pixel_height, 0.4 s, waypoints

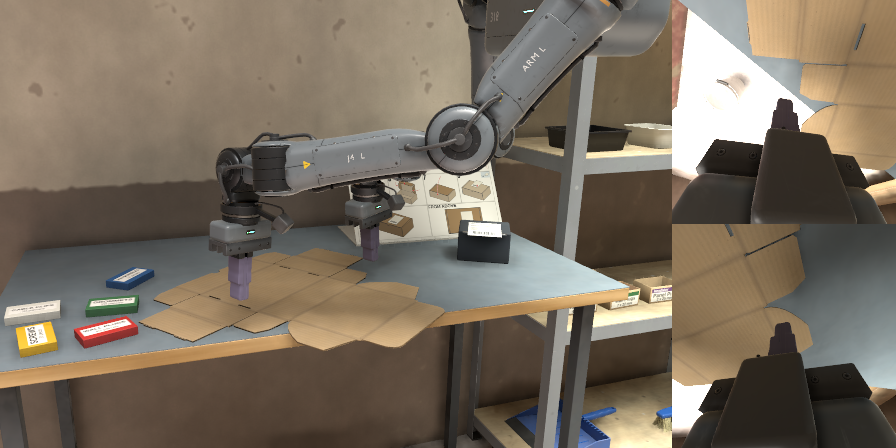R 74 397 1222, 6 100 6, 68 -9 72, 0. L -163 382 969, -5 100 -7, 68 9 73, 0. Base. Camera 467, 0 26 97, 100 0 0

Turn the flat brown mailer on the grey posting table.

R370253070500500500501 L239290085 B536545394
